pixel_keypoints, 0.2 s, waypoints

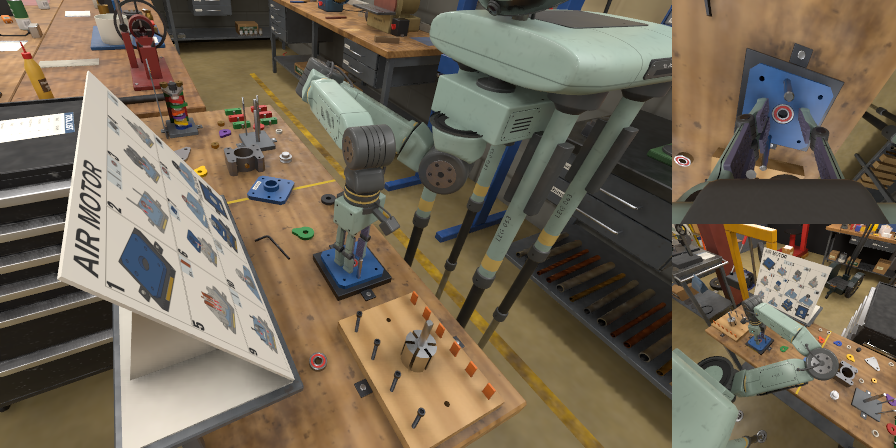R 35 64 712, -7 77 64, 72 -41 56, 38. Base. Camera 524, 7 -77 -64

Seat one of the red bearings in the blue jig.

R522474497499560482530529511
